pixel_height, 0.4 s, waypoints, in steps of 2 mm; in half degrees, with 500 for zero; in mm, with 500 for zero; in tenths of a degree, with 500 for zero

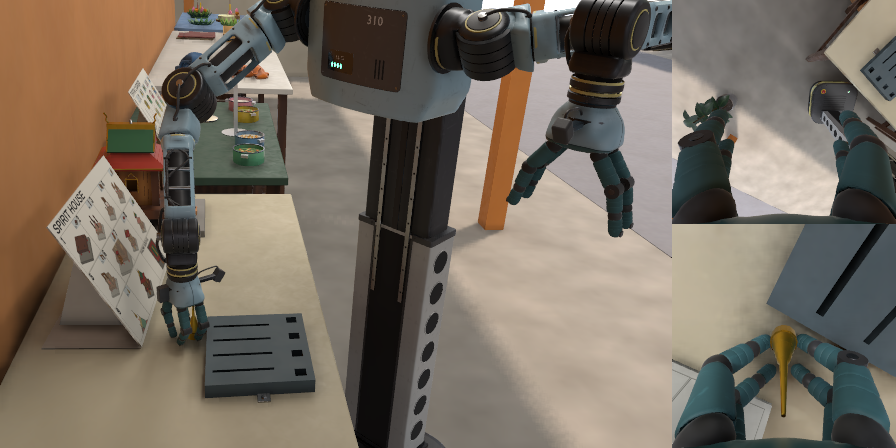R -264 744 1097, 0 100 0, 64 0 -77, 23, tips 18 -19 131, 19 20 131, -19 15 130, -19 -17 130. L 314 285 744, 0 100 0, -75 0 66, 112, tips 19 66 131, 19 -66 131, -19 -66 131, -19 66 131. Base. Camera 1500, 2 40 92, 100 -6 0

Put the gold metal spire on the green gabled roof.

R183318392500500500484t500510497i500486495m500489496r500511496 L568205608500500500500 B500500500
